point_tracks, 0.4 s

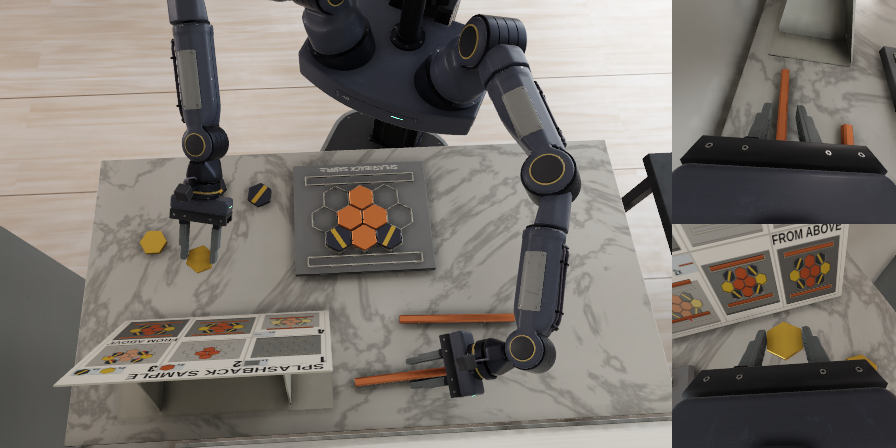R -274 61 1050, -13 96 27, -99 -14 5, 48. L 152 284 1004, -79 31 53, -12 -92 37, 33. Base. Camera 1091, 1 -37 -93
0: (201.6, 195.4, 1.018)
1: (214.8, 256.1, 1.048)
2: (181.4, 251.1, 1.051)
10: (472.7, 360.9, 0.940)
11: (412.2, 357.6, 1.014)
12: (417.1, 386.3, 0.994)
base: (0.000, 0.000, 0.000)

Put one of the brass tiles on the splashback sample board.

0: (248.5, 175.3, 1.033)
1: (262.1, 234.7, 1.064)
2: (233.4, 232.9, 1.065)
10: (472.4, 360.9, 0.940)
11: (411.9, 357.6, 1.014)
12: (416.8, 386.3, 0.994)
